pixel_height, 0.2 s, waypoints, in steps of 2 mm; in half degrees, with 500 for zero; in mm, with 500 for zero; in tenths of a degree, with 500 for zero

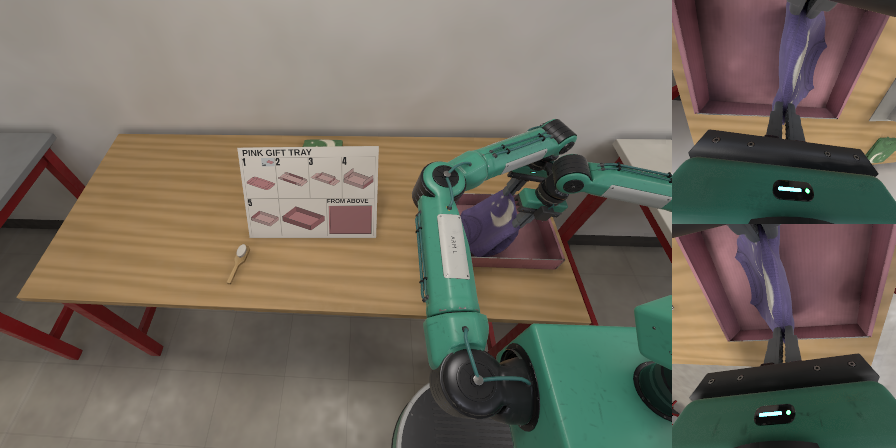R 485 829 579, -20 98 3, 98 20 -5, 5. L 491 828 695, -21 98 -2, -98 -21 6, 6. Base. Camera 1777, -3 81 58, 100 4 0

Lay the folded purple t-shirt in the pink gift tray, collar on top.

R523226465500500499498 L513195465501500498499 B500500500
